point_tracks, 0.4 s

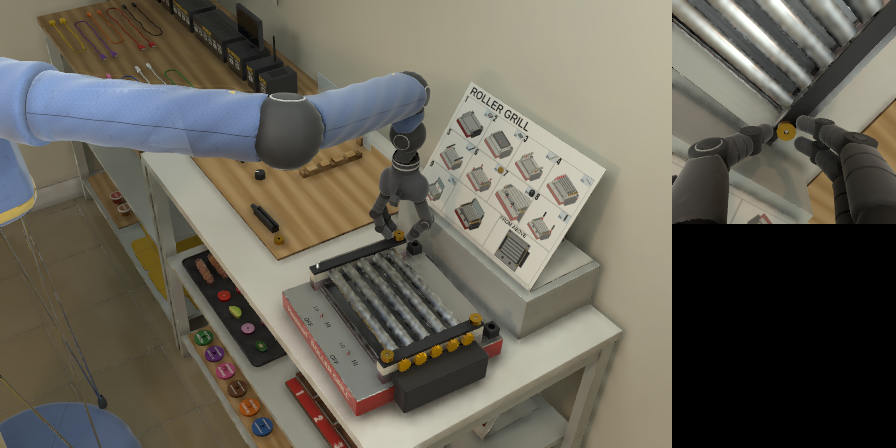R 149 16 1789, 0 77 64, -91 -27 32, 29, tips 0 -26 176, 15 25 177, -15 25 178. Base. Camera 2160, 0 -78 -63
0: (402.8, 188.1, 1.712)
1: (409.7, 232.8, 1.781)
2: (389.9, 227.1, 1.796)
3: (0.000, -0.026, 0.176)
4: (0.015, 0.025, 0.177)
5: (-0.015, 0.025, 0.178)
base: (0.000, 0.000, 0.000)

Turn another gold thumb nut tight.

0: (402.7, 187.7, 1.715)
1: (409.1, 227.0, 1.798)
2: (389.9, 231.9, 1.784)
4: (0.015, 0.026, 0.177)
